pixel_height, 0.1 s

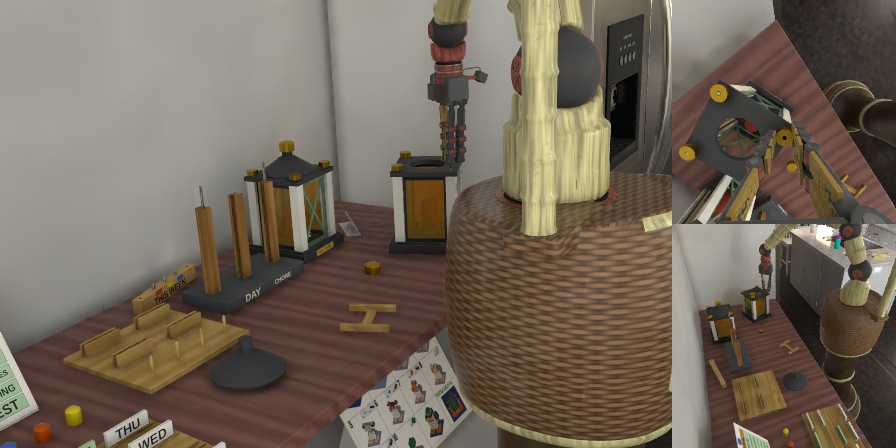R 231 457 1860, 0 100 0, 38 0 -93, 25. Base. Camera 697, -2 31 95, 100 7 0

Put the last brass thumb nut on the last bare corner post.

R450154236500500500488 B500500500
